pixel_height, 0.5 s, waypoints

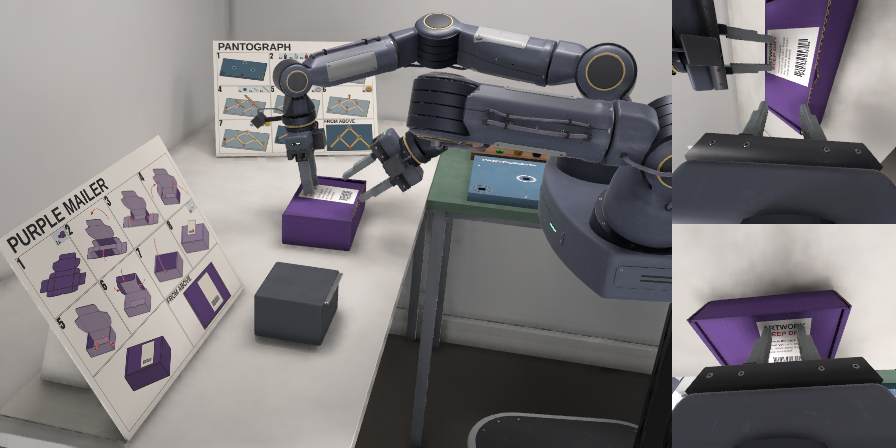R -29 596 1480, 18 98 -3, 17 0 99, 36. L 64 562 1398, -76 63 14, 62 78 -11, 45. Base. Camera 677, 2 42 91, 100 -4 0

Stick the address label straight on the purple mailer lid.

R328187077501500509500 L345197128498500488565 B500500500
